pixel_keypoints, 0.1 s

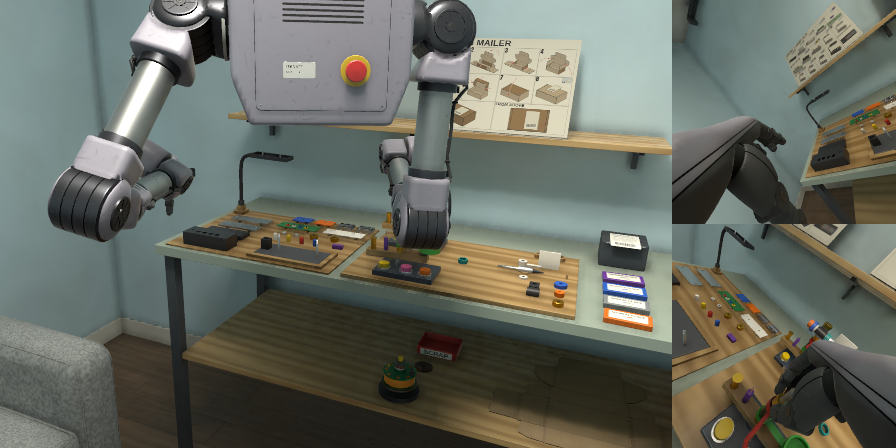R 171 -15 1513, -10 95 30, 6 -29 95, 11, tips 15 32 124, 21 58 125, 5 58 125, -12 43 56, -28 40 51. L -385 -75 1355, -8 67 74, 9 74 -67, 96, tips 15 12 123, 26 -105 124, 5 -106 125, -16 -106 122, -40 -102 103. Base. Camera 1377, 2 -95 -30

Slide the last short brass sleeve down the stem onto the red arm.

R570424500564493498563487503t499500500i500501500m500501500r500500500l500500500 L329393500t500500500m500500500l500500500 B500500500
